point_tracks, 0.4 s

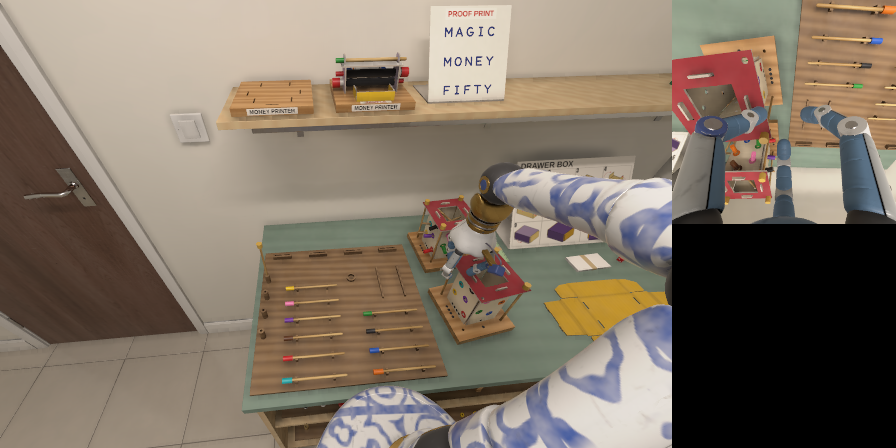R 289 102 686, -1 69 73, -93 -28 25, 44, tips 0 -30 147, 26 15 147, -26 15 146. Base. Head -2 43. Camera 1563, 0 -73 -68
0: (474.5, 232.4, 0.599)
1: (470.4, 270.0, 0.678)
2: (442.5, 261.5, 0.694)
3: (0.000, -0.030, 0.147)
4: (0.026, 0.015, 0.147)
5: (-0.026, 0.015, 0.146)
base: (0.000, 0.000, 0.000)
head: (-0.029, 0.754)

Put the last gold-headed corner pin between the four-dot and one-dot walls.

0: (415.3, 224.9, 0.619)
1: (417.4, 261.0, 0.702)
2: (391.0, 255.1, 0.712)
3: (0.000, -0.031, 0.147)
head: (-0.030, 0.753)
